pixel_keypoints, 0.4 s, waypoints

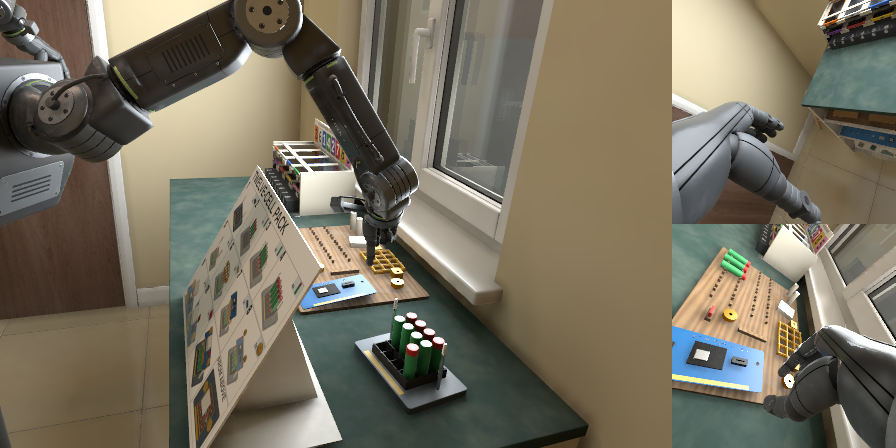R 64 58 871, -7 91 41, 8 -40 91, 14, tips 12 20 105, 12 58 106, 6 36 62, -8 34 55, -18 33 50. L -683 -333 1117, -6 93 37, -28 35 -90, 81, tips 13 10 103, 18 -89 104, 3 -90 105, -11 -90 102, -24 -88 86. Base. Camera 500, 6 -92 -38

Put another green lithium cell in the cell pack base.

R501436666498518658496509652t500500500i500500500m500500500r500500500l501499500 L209213500200295500234290500 B500500500
